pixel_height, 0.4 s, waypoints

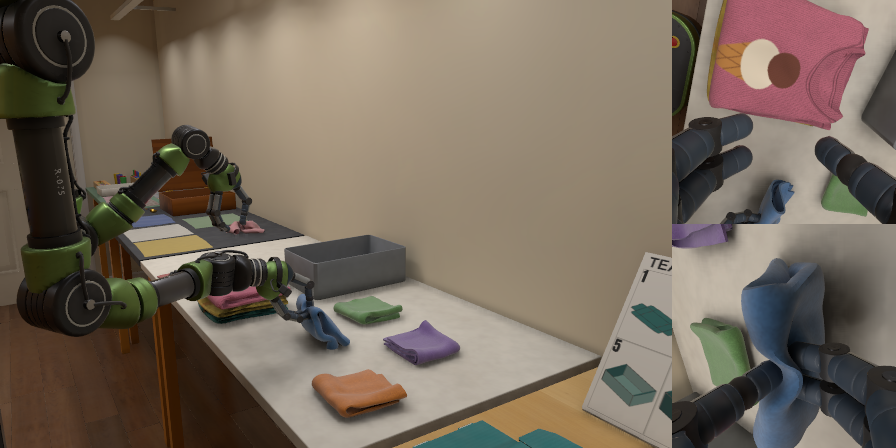R -78 453 1202, 59 74 32, -65 67 -35, 3, tips 0 -9 142, 12 10 144, -12 10 144. L -273 291 1409, 12 99 7, 71 -13 69, 40, tips 0 29 145, 12 -28 147, -12 -28 147. Base. Camera 538, -1 21 98, 100 3 0

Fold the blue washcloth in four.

R292322060496500507497t500523487i500481491m500481491 L232221248499501500499t500500500i500500500m500500500 B500500499
